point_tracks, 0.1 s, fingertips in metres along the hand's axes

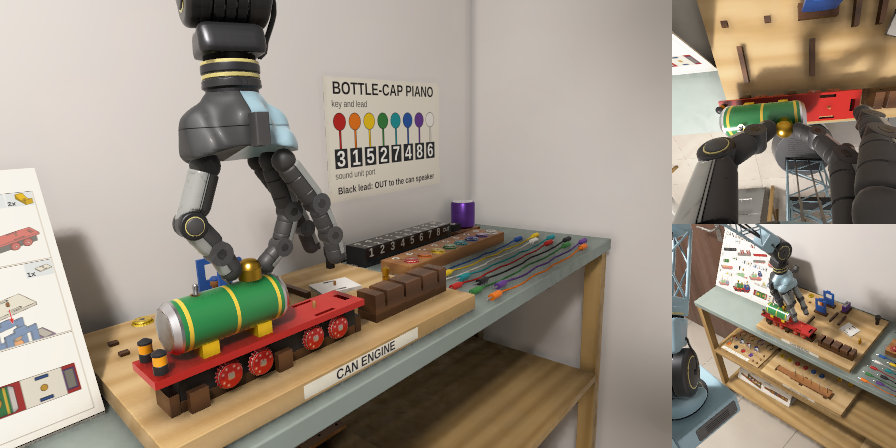R -96 38 494, 6 98 18, 82 -15 55, 19, tips 0 -22 175, 30 99 175, 0 20 177, -30 95 176. Camera 280, -6 -98 -19
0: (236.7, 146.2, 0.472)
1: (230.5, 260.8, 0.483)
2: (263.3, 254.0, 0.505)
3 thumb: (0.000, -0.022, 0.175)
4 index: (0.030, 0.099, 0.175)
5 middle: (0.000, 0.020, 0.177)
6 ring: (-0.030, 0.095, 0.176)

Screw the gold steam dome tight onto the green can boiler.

0: (236.7, 147.2, 0.472)
1: (237.1, 260.2, 0.488)
2: (257.9, 256.0, 0.501)
3 thumb: (0.000, 0.003, 0.164)
5 middle: (0.000, -0.019, 0.157)
6 ring: (-0.030, 0.096, 0.176)
